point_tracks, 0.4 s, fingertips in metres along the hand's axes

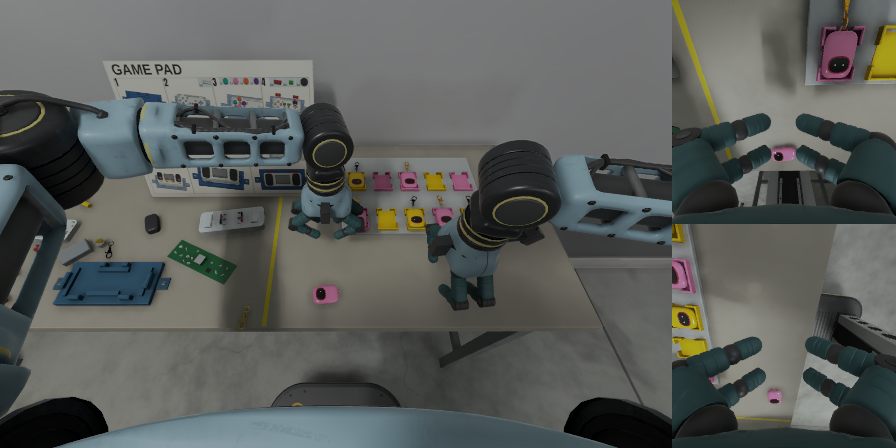R 181 84 472, 1 56 83, 11 82 -55, 38, tips 19 -27 111, 19 27 111, -19 27 111, -19 -27 111. L -16 15 562, 0 59 81, 100 3 -1, 21, tips 18 18 109, 19 -19 109, -19 -20 109, -19 20 109. Base. Head 0 56. Camera 1320, 0 -56 -83
0: (474.7, 236.6, 0.372)
1: (440.2, 258.8, 0.487)
2: (451.8, 291.4, 0.456)
3 thumb: (0.019, -0.027, 0.111)
4 index: (0.019, 0.027, 0.111)
5 middle: (-0.019, 0.027, 0.111)
6 ring: (-0.019, -0.027, 0.111)
10: (325.3, 188.3, 0.464)
11: (337.3, 230.7, 0.561)
12: (316.3, 230.2, 0.562)
13 thumb: (0.018, 0.018, 0.109)
14 index: (0.019, -0.019, 0.109)
15 middle: (-0.019, -0.020, 0.109)
16 ring: (-0.019, 0.020, 0.109)
base: (0.000, 0.000, 0.000)
head: (0.001, 0.979)

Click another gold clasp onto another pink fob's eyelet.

0: (384.0, 274.6, 0.352)
1: (369.7, 289.0, 0.468)
2: (377.0, 325.4, 0.435)
3 thumb: (0.019, -0.028, 0.111)
5 middle: (-0.019, 0.028, 0.111)
10: (257.3, 234.6, 0.418)
11: (277.4, 278.2, 0.507)
12: (262.1, 276.9, 0.508)
13 thumb: (0.018, 0.013, 0.107)
14 index: (0.019, -0.012, 0.106)
15 middle: (-0.019, -0.013, 0.106)
16 ring: (-0.019, 0.012, 0.106)
head: (-0.001, 0.977)
